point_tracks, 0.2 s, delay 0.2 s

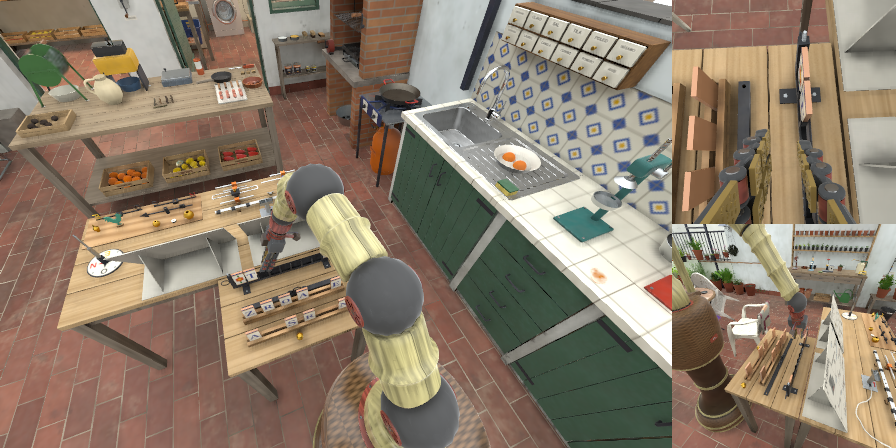R -280 158 1079, -38 70 61, -35 -72 60, 26. Base. Camera 1102, 0 -64 -77
0: (271.8, 243.1, 1.006)
1: (265.6, 267.6, 1.065)
2: (263.3, 258.2, 1.093)
base: (0.000, 0.000, 0.000)

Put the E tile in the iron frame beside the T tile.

0: (297.6, 244.7, 1.002)
1: (289.9, 269.4, 1.060)
2: (287.0, 259.9, 1.088)
